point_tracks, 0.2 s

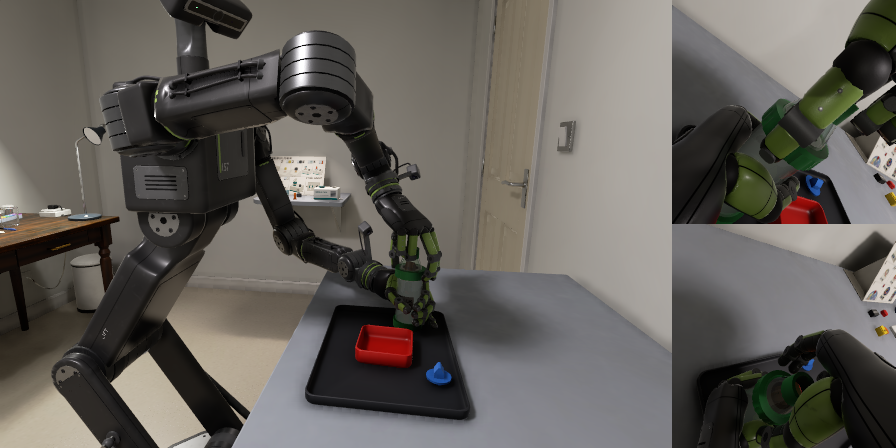R 141 81 702, 0 98 21, 57 17 -80, 68, tips 15 5 124, 24 88 126, 6 89 126, -10 41 66, -21 39 60. L 142 151 670, -3 35 -94, -100 -1 3, 0, tips 14 -31 121, 20 -47 122, 4 -46 121, -12 -48 122, -28 -85 110. Base. Camera 345, 0 -98 -20
0: (413.4, 203.0, 0.677)
1: (394.1, 260.8, 0.737)
2: (429.0, 273.2, 0.667)
3: (0.015, 0.005, 0.124)
4: (0.024, 0.088, 0.126)
5: (0.006, 0.089, 0.126)
6: (-0.010, 0.041, 0.066)
7: (-0.021, 0.039, 0.060)
10: (405.4, 275.2, 0.782)
11: (409.1, 307.5, 0.670)
12: (420.6, 307.7, 0.669)
13: (0.014, -0.031, 0.121)
14: (0.020, -0.047, 0.122)
15: (0.004, -0.046, 0.121)
16: (-0.012, -0.048, 0.122)
17: (-0.028, -0.085, 0.110)
base: (0.000, 0.000, 0.000)

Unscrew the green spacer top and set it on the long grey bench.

0: (412.7, 202.9, 0.679)
1: (398.2, 260.0, 0.744)
2: (422.7, 274.0, 0.662)
10: (405.5, 275.4, 0.782)
11: (409.4, 307.7, 0.670)
12: (420.7, 307.9, 0.670)
13: (0.015, -0.039, 0.120)
14: (0.020, -0.036, 0.118)
15: (0.004, -0.047, 0.121)
17: (-0.027, -0.085, 0.110)
